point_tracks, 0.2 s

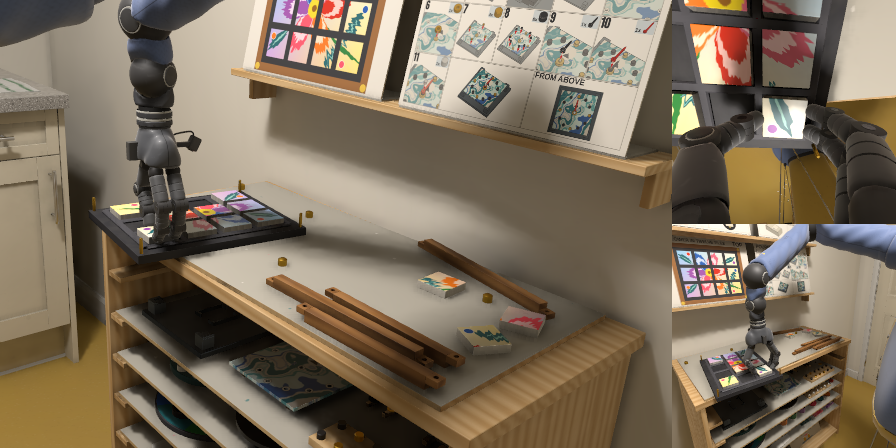R -317 1 1276, -4 96 29, 58 26 -77, 53, tips 0 -38 177, 15 37 178, -15 37 178. Base. Camera 493, 7 -94 -33
0: (154.9, 157.7, 1.241)
1: (149.2, 218.5, 1.304)
2: (165.0, 229.3, 1.248)
3: (0.000, -0.038, 0.177)
4: (0.015, 0.037, 0.178)
5: (-0.015, 0.037, 0.178)
base: (0.000, 0.000, 0.000)

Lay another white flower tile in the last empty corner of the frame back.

0: (154.9, 157.6, 1.241)
1: (148.9, 218.2, 1.306)
2: (165.4, 229.5, 1.247)
3: (0.000, -0.041, 0.177)
4: (0.015, 0.040, 0.178)
5: (-0.015, 0.039, 0.178)
